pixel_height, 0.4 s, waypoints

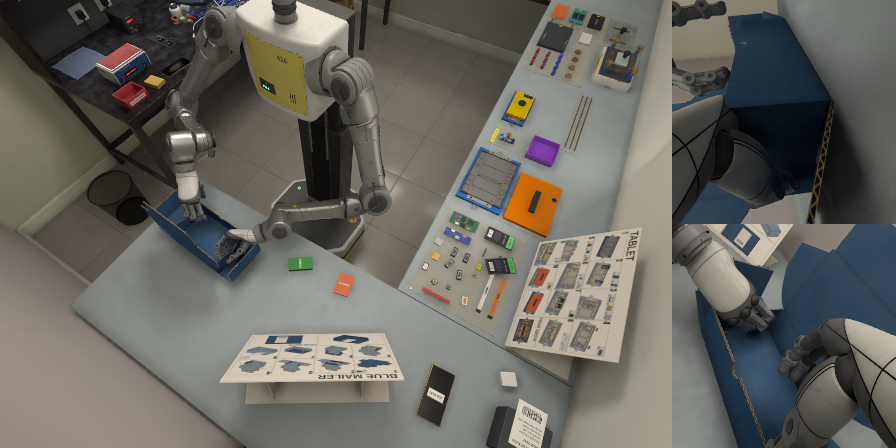R -467 984 609, 0 100 -5, 8 -5 -100, 80, tips 9 -7 134, 24 89 135, 6 89 135, -11 89 131. L -380 1057 450, -52 52 -68, 84 15 -53, 0, tips 17 -42 134, 24 -54 135, 5 -57 135, -12 -60 131. Base. Camera 1092, 0 87 49, 100 0 0

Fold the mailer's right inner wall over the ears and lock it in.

R187199127497466501482t500507501i500491500m500492501r500491500 L227259023499499501500t503471487i497515493m500510495r500503499 B501500500
